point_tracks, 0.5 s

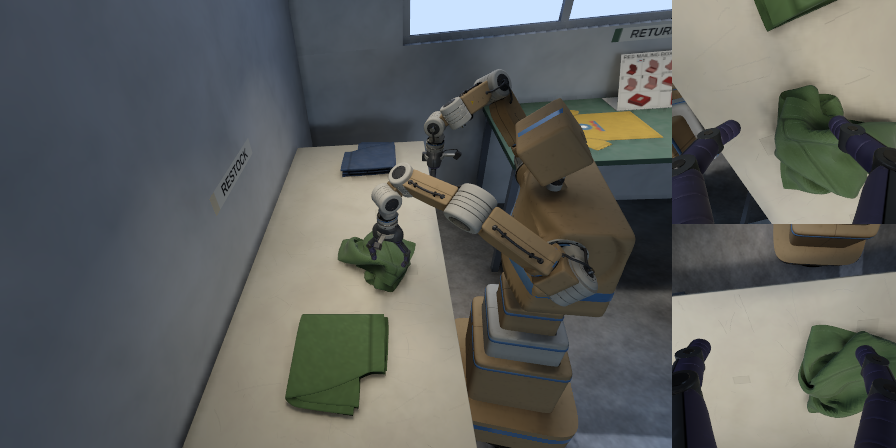R 350 -140 1314, 12 77 63, -25 63 -73, 126, tips 0 -74 146, 0 74 147. L 165 112 1132, 12 77 63, -90 -19 40, 80, tips 0 49 147, 0 -47 147. Base. Camera 1790, -11 -77 -63
0: (433.3, 155.1, 1.239)
1: (432.5, 173.7, 1.367)
2: (430.4, 196.2, 1.260)
3: (0.000, -0.074, 0.146)
4: (0.000, 0.074, 0.147)
10: (386.7, 229.7, 1.057)
11: (372.8, 255.2, 1.152)
12: (403.3, 262.5, 1.112)
13: (0.000, 0.049, 0.147)
14: (0.000, -0.047, 0.147)
base: (0.000, 0.000, 0.000)

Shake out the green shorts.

0: (433.4, 155.2, 1.239)
1: (432.5, 173.7, 1.367)
2: (430.5, 196.2, 1.260)
10: (382.7, 233.9, 1.063)
11: (368.2, 261.1, 1.151)
12: (400.0, 264.3, 1.125)
14: (0.000, -0.048, 0.147)
